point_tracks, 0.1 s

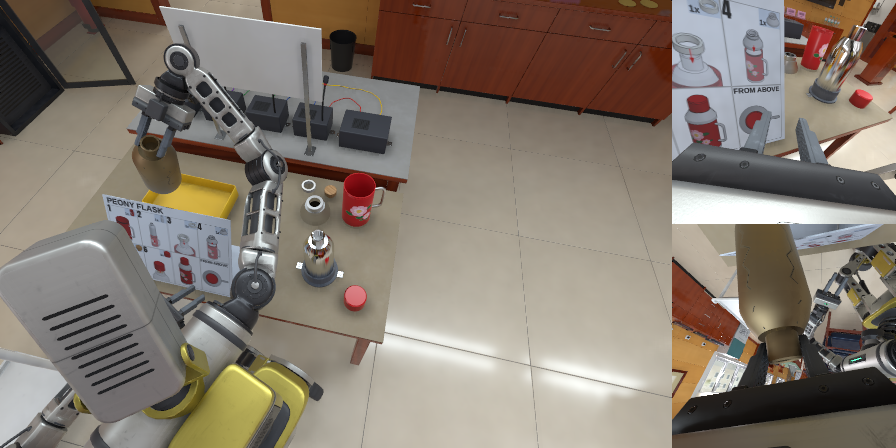R -430 -181 758, -51 79 33, 86 47 20, 41. L -417 209 970, 59 -43 68, 77 55 -32, 36. Base. Camera 1089, 2 -53 -85
0: (167.4, 97.5, 0.718)
1: (137.0, 138.3, 0.752)
2: (162.7, 151.9, 0.764)
10: (155.6, 318.6, 0.888)
11: (200.7, 299.2, 0.961)
12: (188.9, 287.5, 0.979)
base: (0.000, 0.000, 0.000)

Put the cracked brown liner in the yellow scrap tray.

0: (173.2, 92.5, 0.757)
1: (151.5, 134.5, 0.798)
2: (160.5, 138.8, 0.806)
10: (155.6, 318.6, 0.888)
11: (200.6, 299.2, 0.961)
12: (188.9, 287.5, 0.979)
